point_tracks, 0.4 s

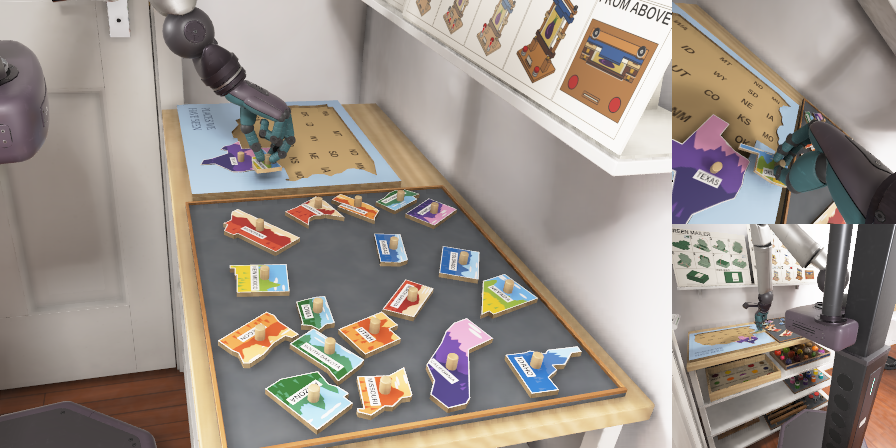R -118 -119 1105, -2 89 46, 98 -7 18, 4, tips 15 37 124, 24 55 125, 7 57 125, -10 43 56, -22 42 51. Base. Camera 511, 6 -87 -49
0: (263.9, 83.4, 1.050)
1: (258.7, 153.4, 1.103)
2: (272.7, 152.7, 1.107)
3: (0.015, 0.037, 0.124)
4: (0.024, 0.055, 0.125)
5: (0.007, 0.057, 0.125)
6: (-0.010, 0.043, 0.056)
7: (-0.022, 0.042, 0.051)
base: (0.000, 0.000, 0.000)

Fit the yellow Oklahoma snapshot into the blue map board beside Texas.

0: (271.9, 74.7, 1.103)
1: (267.5, 141.8, 1.156)
2: (278.8, 141.8, 1.157)
3: (0.016, 0.046, 0.121)
4: (0.023, 0.050, 0.123)
5: (0.006, 0.052, 0.123)
6: (-0.010, 0.044, 0.055)
